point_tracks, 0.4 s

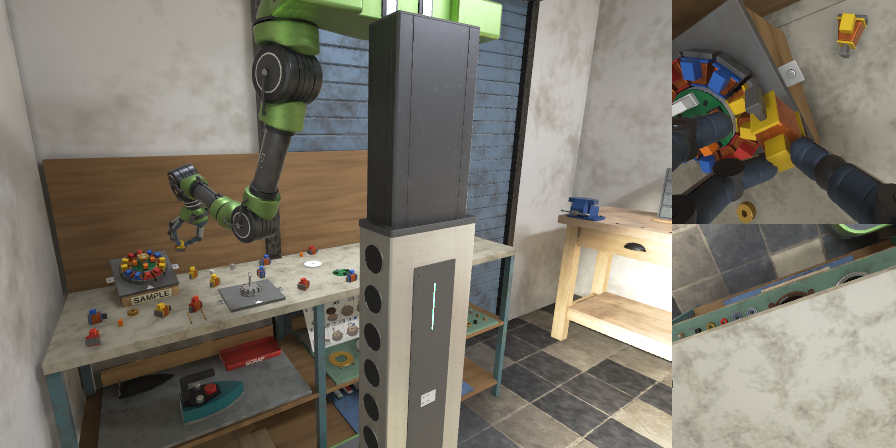R 412 -62 1391, 1 97 23, -96 7 -26, 126, tips 0 -75 146, 12 74 147, -12 74 147. L -525 61 1239, -48 80 36, 87 39 29, 19, tips 0 12 145, 12 -38 147, -12 -10 145. Base. Camera 519, -1 -97 -23
0: (443.6, 175.8, 1.363)
1: (458.2, 205.9, 1.410)
2: (424.7, 208.1, 1.372)
3: (0.000, -0.075, 0.146)
4: (0.012, 0.074, 0.147)
5: (-0.012, 0.074, 0.147)
10: (194.1, 212.5, 1.195)
11: (187.9, 242.9, 1.244)
12: (176.7, 238.7, 1.233)
13: (0.000, 0.012, 0.145)
14: (0.012, -0.038, 0.147)
15: (-0.012, -0.010, 0.145)
base: (0.000, 0.000, 0.000)

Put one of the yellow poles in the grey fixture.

0: (443.6, 175.8, 1.363)
1: (458.2, 205.9, 1.411)
2: (424.6, 208.1, 1.372)
10: (213.6, 210.9, 1.180)
11: (220.0, 244.3, 1.225)
12: (213.5, 246.1, 1.208)
13: (0.000, 0.002, 0.141)
15: (-0.012, 0.001, 0.140)
